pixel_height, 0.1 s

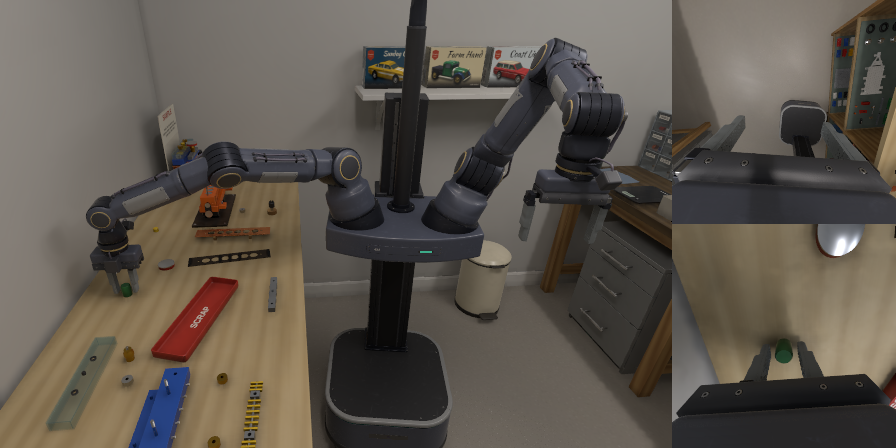R -559 673 896, -1 100 0, 99 1 11, 38. L 417 376 671, 0 100 0, -100 0 7, 110. Base. Camera 697, 0 47 88, 100 -1 0

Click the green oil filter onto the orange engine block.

R125286024500500500491 L556234321500500500500 B500500500
